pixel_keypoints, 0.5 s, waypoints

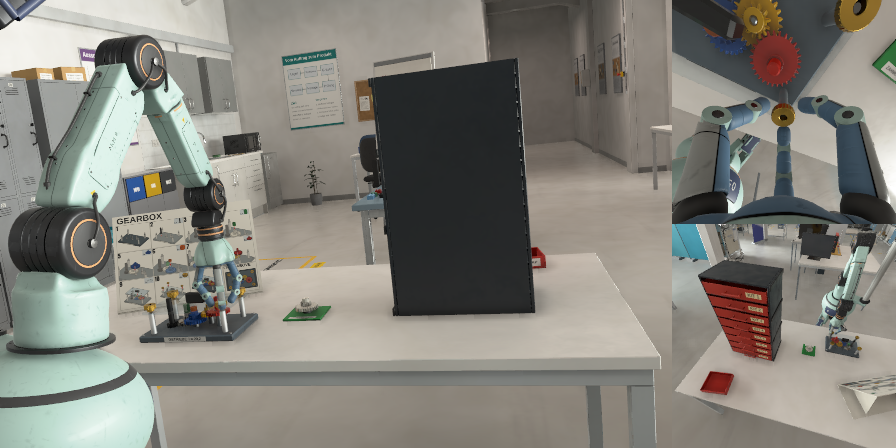R -270 180 1464, 12 98 16, 96 -7 -28, 37, tips 0 -27 147, 23 13 146, -23 13 147. Base. Camera 472, -12 -98 -16

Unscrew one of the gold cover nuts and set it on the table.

R377539500385608513385617486i500500501m500500500 B500500500
